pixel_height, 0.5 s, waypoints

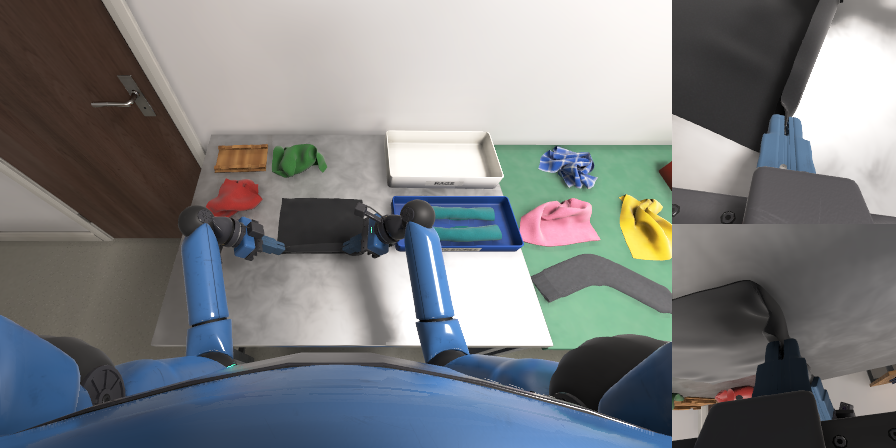R 36 735 349, -64 77 3, -11 -5 -99, 2. L -156 735 346, 67 74 7, 27 -15 -95, 2. Base. Head 0 60. Camera 785, 0 87 50, 100 0 0

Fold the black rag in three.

R349233078478521500498 L276233079479484500499 B500500500
